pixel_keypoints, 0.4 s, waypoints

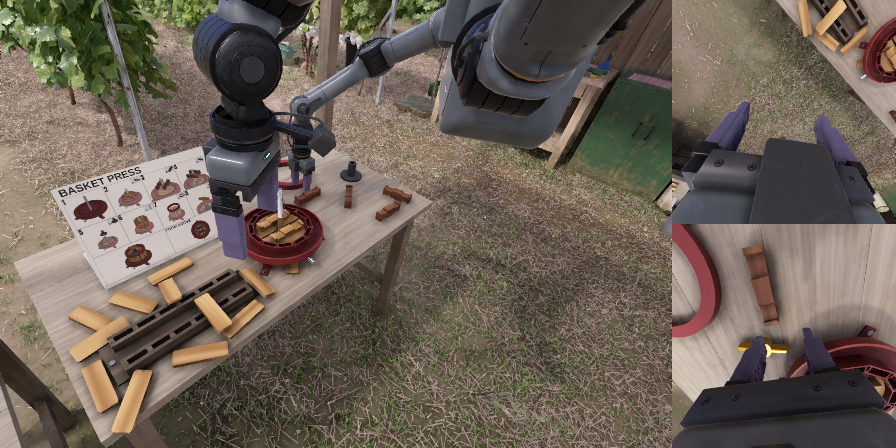R -131 -147 1297, -8 77 63, 73 48 -49, 52. L -112 -1 467, -8 77 64, 23 -61 76, 94. Base. Camera 1610, 8 -77 -63

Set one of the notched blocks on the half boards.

R464401530457436528470448529 L409376499 B500500500
